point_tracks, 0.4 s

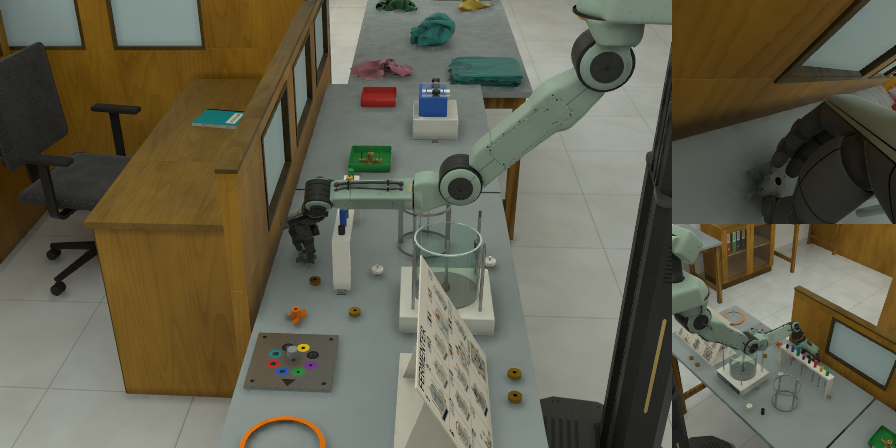R -81 67 2161, 12 82 56, -41 -47 78, 33, tips 20 30 148, 30 81 150, 8 81 150, -14 49 79. Base. Camera 1151, -3 -87 -49
0: (298.4, 211.0, 2.095)
1: (308.8, 252.6, 2.141)
2: (301.4, 243.1, 2.182)
3: (0.020, 0.030, 0.148)
4: (0.030, 0.081, 0.150)
5: (0.008, 0.081, 0.150)
6: (-0.014, 0.049, 0.079)
base: (0.000, 0.000, 0.000)

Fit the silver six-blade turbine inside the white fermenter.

0: (298.5, 211.9, 2.096)
1: (308.1, 252.7, 2.146)
2: (301.9, 244.7, 2.180)
3: (0.020, 0.035, 0.148)
4: (0.030, 0.076, 0.150)
5: (0.008, 0.076, 0.150)
